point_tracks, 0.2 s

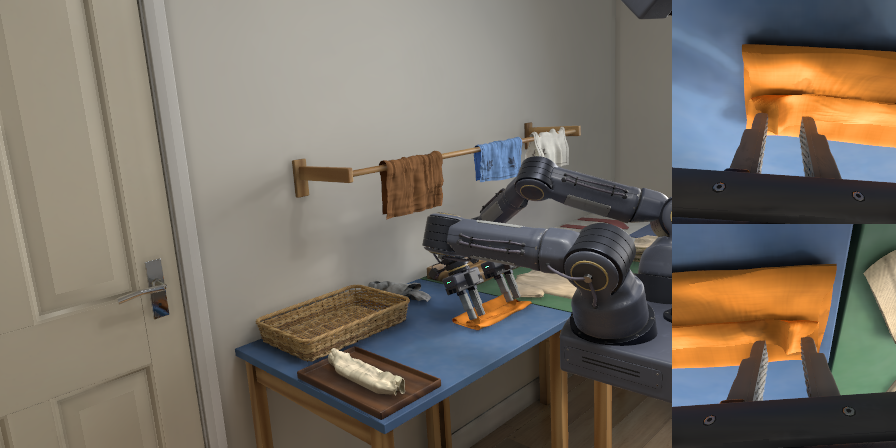R 524 214 1719, 35 93 -14, 76 -19 62, 28. L 391 249 1611, 35 93 -14, 76 -19 62, 28. Base. Camera 631, -9 -98 -20
0: (495.5, 257.2, 1.737)
1: (506.5, 297.1, 1.704)
2: (515.9, 292.7, 1.734)
10: (458.8, 271.8, 1.628)
11: (480.3, 309.8, 1.626)
12: (469.9, 314.7, 1.597)
base: (0.000, 0.000, 0.000)

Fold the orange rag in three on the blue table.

0: (501.3, 255.6, 1.719)
1: (507.2, 296.9, 1.703)
2: (516.5, 292.4, 1.733)
10: (464.4, 270.2, 1.611)
11: (481.1, 309.3, 1.623)
12: (470.7, 314.3, 1.594)
